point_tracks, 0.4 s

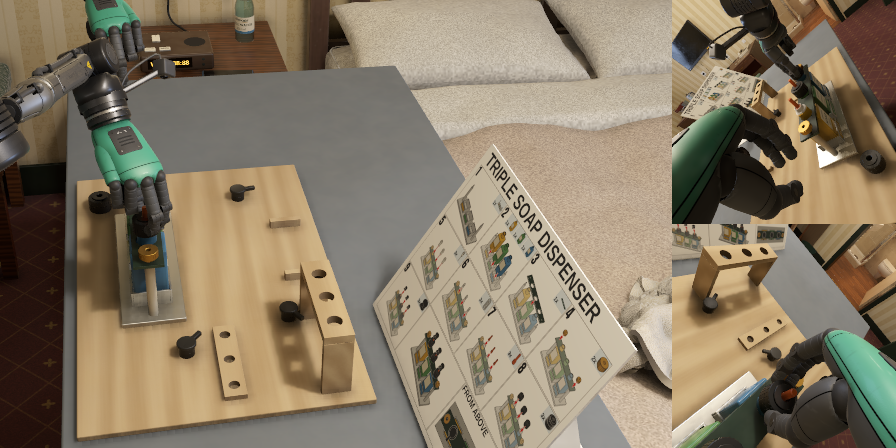R -259 -9 1328, -1 83 56, 58 46 -67, 26, tips 14 24 124, 24 64 125, 6 67 125, -10 43 56, -22 42 51. L -358 -236 1557, 14 93 35, -38 -28 88, 20, tips 15 -29 125, 24 -64 125, 6 -64 126, -10 -40 66, -21 -39 59. Base. Camera 902, 4 -82 -56
0: (137.9, 140.0, 1.261)
1: (139.6, 208.8, 1.344)
2: (154.6, 224.1, 1.313)
3: (0.014, 0.024, 0.124)
4: (0.024, 0.064, 0.125)
5: (0.006, 0.067, 0.125)
6: (-0.010, 0.043, 0.056)
7: (-0.022, 0.042, 0.051)
10: (96.8, 2.3, 1.515)
11: (111.5, 75.1, 1.575)
12: (115.9, 78.8, 1.539)
13: (0.015, -0.029, 0.125)
14: (0.024, -0.064, 0.125)
15: (0.006, -0.064, 0.126)
16: (-0.010, -0.040, 0.066)
17: (-0.021, -0.039, 0.059)
base: (0.000, 0.000, 0.000)

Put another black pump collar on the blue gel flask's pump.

0: (141.1, 141.1, 1.263)
1: (150.8, 212.5, 1.340)
2: (143.7, 224.4, 1.314)
3: (0.018, 0.040, 0.120)
4: (0.023, 0.058, 0.123)
5: (0.006, 0.058, 0.122)
7: (-0.021, 0.041, 0.051)
10: (97.5, 2.6, 1.515)
11: (112.1, 75.5, 1.575)
12: (116.5, 79.1, 1.539)
17: (-0.022, -0.039, 0.059)
